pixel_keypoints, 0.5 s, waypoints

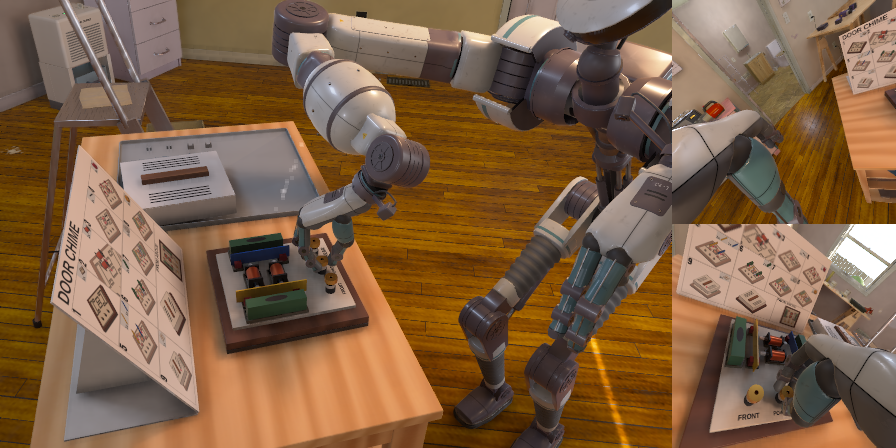R -25 70 1071, -5 82 58, -98 -16 15, 7, tips 9 44 151, 34 67 152, 8 76 155. L 304 89 663, -5 82 57, 72 -37 59, 119, tips 22 14 152, 30 -130 154, 6 -130 154. Base. Camera 732, 5 -82 -57

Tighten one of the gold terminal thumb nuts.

R487476499490556498481551502t527535484i496489495m499477488 L791485500 B500500500
